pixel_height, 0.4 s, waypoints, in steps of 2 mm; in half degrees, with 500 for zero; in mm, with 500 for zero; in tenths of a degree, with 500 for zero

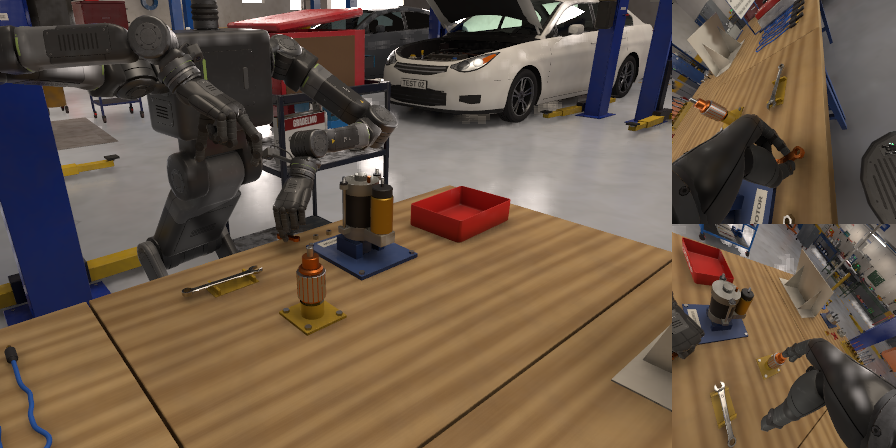R -198 231 872, 0 100 0, 97 0 -23, 94, tips 15 -8 124, 24 101 126, 7 102 125, -10 40 66, -21 39 59. L -121 479 1078, 0 100 1, 37 -1 93, 1, tips 16 -35 124, 16 -57 125, 7 -45 63, -10 -43 56, -22 -42 51. Base. Camera 1312, -1 39 92, 100 2 0

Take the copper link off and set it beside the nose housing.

R226155541500500500501t500500500i500500500m500500500r500500500l500500500 L288242407500499500499t500501500i501500500m500500501r500500501l500500500 B500500500
